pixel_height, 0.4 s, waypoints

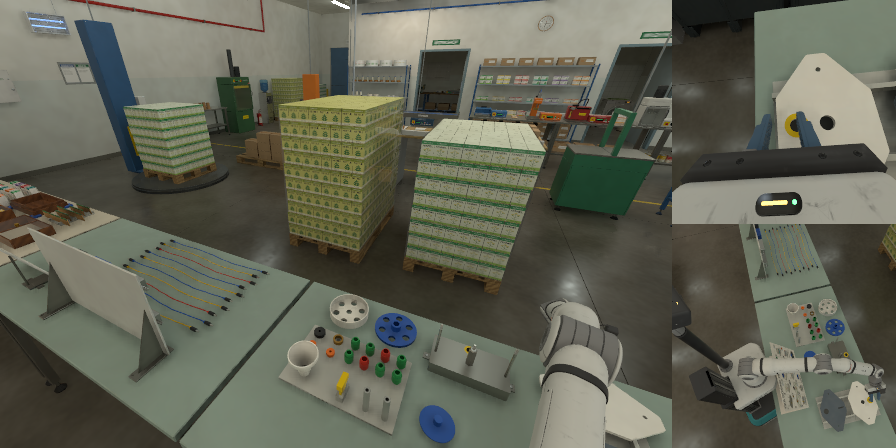R 756 773 521, 58 77 -28, -44 1 -90, 35. Base. Camera 838, 0 48 88, 100 0 0

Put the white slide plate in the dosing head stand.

R592375046 B500500500
